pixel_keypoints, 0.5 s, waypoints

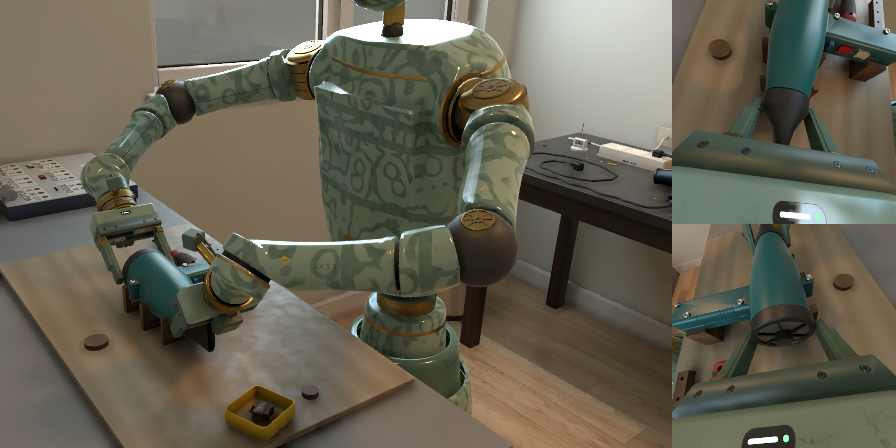R -332 79 1172, 46 80 -38, -80 19 -57, 82. L -206 148 1017, -45 45 77, 80 -19 57, 59. Base. Camera 586, 4 -93 -37

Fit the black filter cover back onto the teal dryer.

R288489495335563491286581498 L385600510381633507339651513 B500500500
